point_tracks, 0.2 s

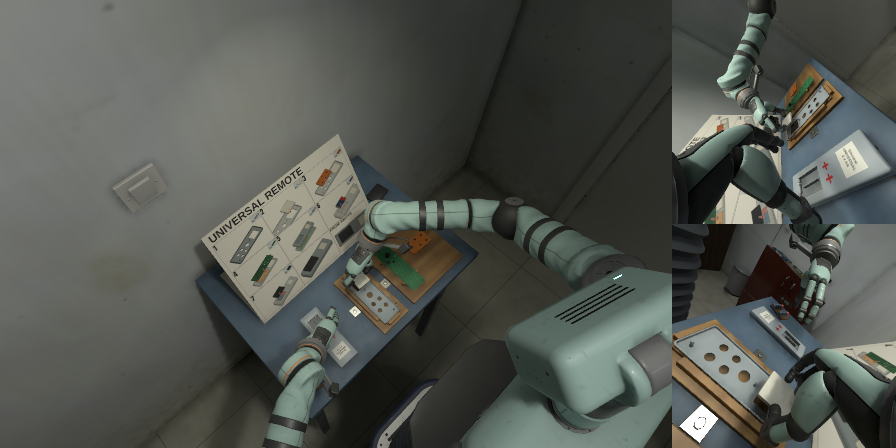R 59 142 1172, 7 54 84, -75 58 -31, 21, tips 14 16 91, 14 61 92, 5 37 55. L -28 256 1062, -10 24 97, -46 85 -26, 81, tips 13 10 103, 18 -89 104, 3 -89 105. Base. Camera 1126, -3 -50 -86
0: (356.5, 255.4, 1.071)
1: (363.6, 273.0, 1.178)
2: (352.1, 282.6, 1.165)
3: (0.014, 0.016, 0.091)
4: (0.014, 0.061, 0.092)
5: (0.005, 0.037, 0.055)
10: (327.5, 331.4, 0.946)
11: (313.1, 351.4, 1.049)
12: (333.1, 312.4, 1.075)
13: (0.013, 0.010, 0.103)
14: (0.018, -0.089, 0.104)
15: (0.003, -0.089, 0.105)
base: (0.000, 0.000, 0.000)

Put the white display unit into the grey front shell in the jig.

0: (353.5, 257.4, 1.080)
1: (359.6, 276.9, 1.184)
2: (352.5, 283.1, 1.175)
3: (0.014, 0.019, 0.090)
4: (0.014, 0.056, 0.090)
10: (327.5, 331.6, 0.946)
11: (313.1, 351.5, 1.049)
12: (333.1, 312.6, 1.075)
